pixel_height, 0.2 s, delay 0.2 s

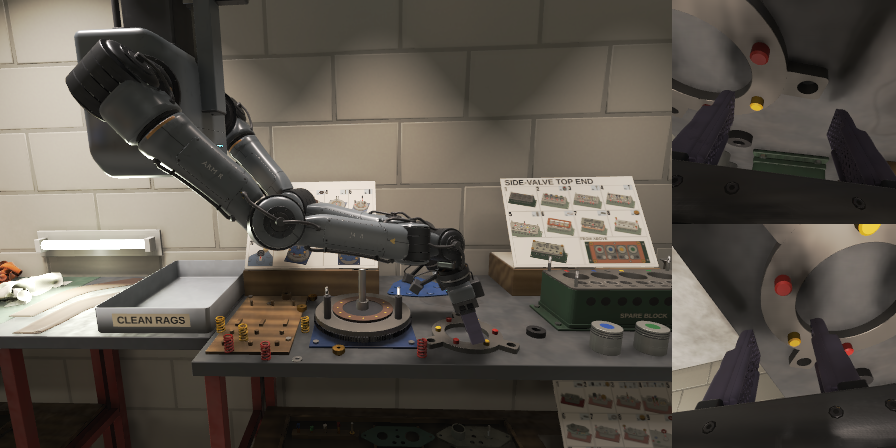R 296 381 752, 34 94 -5, 15 0 99, 46. L 319 379 897, 49 87 -8, 15 0 99, 83. Base. Camera 419, 0 18 98, 100 2 0

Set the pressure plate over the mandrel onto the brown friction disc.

R473331037 L461304038 B500500500
